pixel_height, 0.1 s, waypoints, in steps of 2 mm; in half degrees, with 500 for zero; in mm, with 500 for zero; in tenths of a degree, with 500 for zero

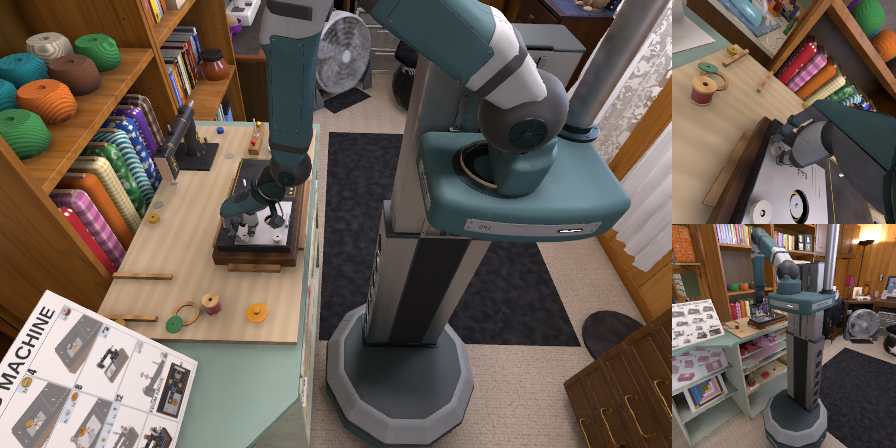R -191 642 527, -2 100 0, -99 -2 17, 0, tips 4 37 124, 24 59 126, 7 44 70. Base. Camera 1606, 2 75 66, 100 -2 0

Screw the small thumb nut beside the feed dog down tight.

R244234482499501500501t514512496i497489496m500500500 B500500500
